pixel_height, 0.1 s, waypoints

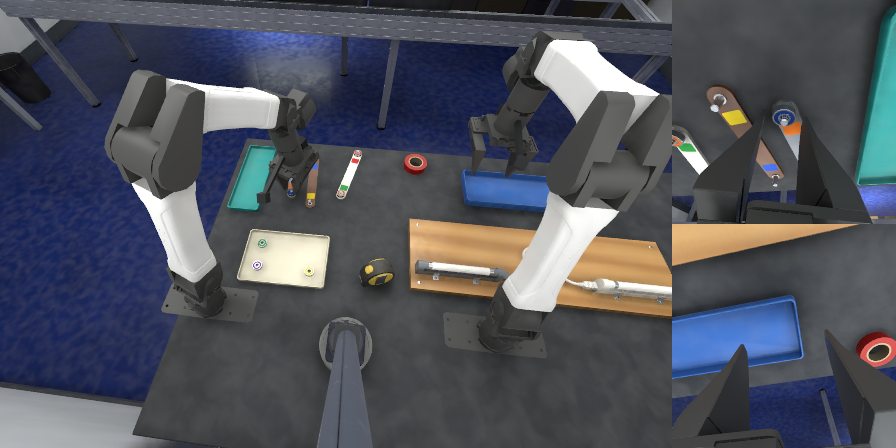R 358 512 451, -2 100 -2, -100 -2 10, 75. L -119 607 474, 9 98 15, -86 0 51, 36. Camera 630, 0 85 52, 100 0 0

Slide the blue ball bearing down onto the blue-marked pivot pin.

L290189022501500500500
